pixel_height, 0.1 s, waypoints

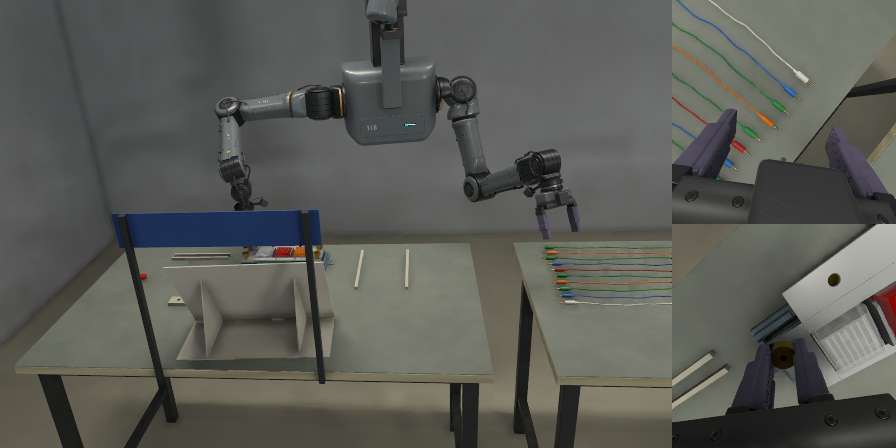R -373 896 1896, 1 100 0, 85 -1 -53, 23. L 607 771 1582, 16 91 -39, -93 0 -37, 94. Base. Camera 958, -3 40 91, 100 7 0

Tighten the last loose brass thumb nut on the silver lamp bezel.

R249244062500499500505 L560230187501500500500 B500500500
